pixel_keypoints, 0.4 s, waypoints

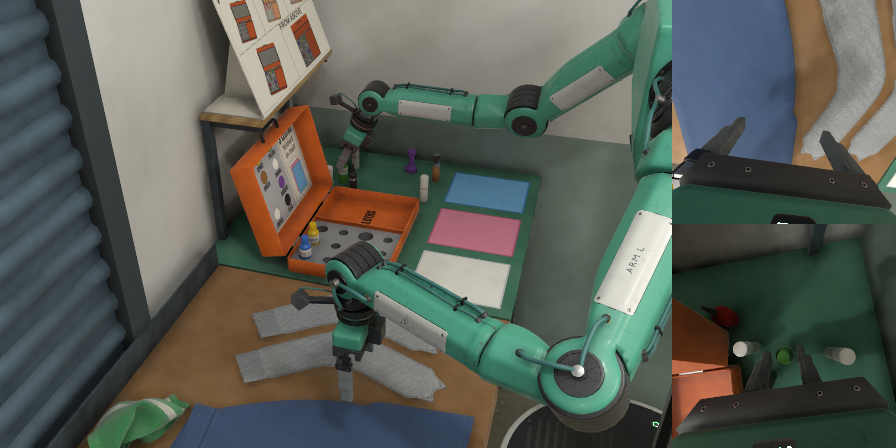R 20 -168 1937, -37 69 62, 31 -54 78, 36. L 36 243 1229, 3 83 56, 32 -53 78, 110. Base. Camera 999, -3 -83 -55

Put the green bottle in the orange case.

R523362506502422504510405507 L519632500531675500508755500 B500500500
